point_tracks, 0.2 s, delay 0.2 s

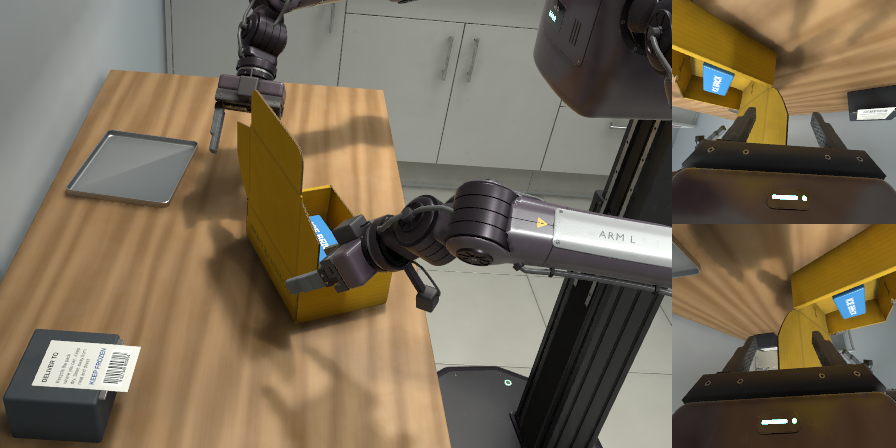R -160 -125 1234, -16 97 -20, 99 15 -6, 80. L -28 60 1002, -67 25 70, -56 46 -70, 80. Base. Camera 784, 10 -81 -58
0: (253.0, 82.0, 1.259)
1: (210.7, 143.9, 1.237)
2: (268.8, 152.6, 1.231)
10: (377.0, 247.0, 0.918)
11: (292.8, 286.1, 0.967)
12: (334.9, 249.7, 1.036)
base: (0.000, 0.000, 0.000)

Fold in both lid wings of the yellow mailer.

0: (253.4, 82.6, 1.257)
1: (211.2, 144.7, 1.235)
2: (269.5, 153.4, 1.230)
10: (380.0, 247.5, 0.918)
11: (295.6, 287.1, 0.966)
12: (337.0, 250.2, 1.036)
base: (0.000, 0.002, -0.007)
